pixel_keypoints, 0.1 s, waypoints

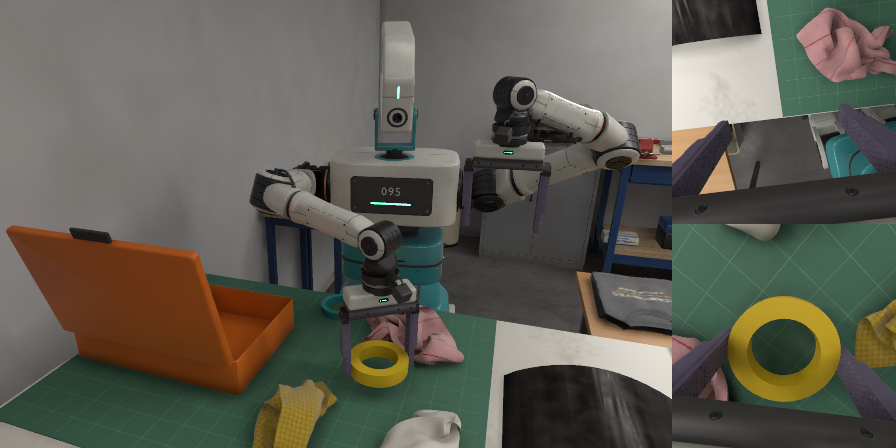R 83 271 953, 2 94 35, -97 10 -21, 115. L 340 -3 1008, 2 94 35, -95 -10 30, 126. Base. Camera 629, -1 -94 -34

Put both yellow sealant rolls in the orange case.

R543620498571694496511709499 L668412500 B500500500
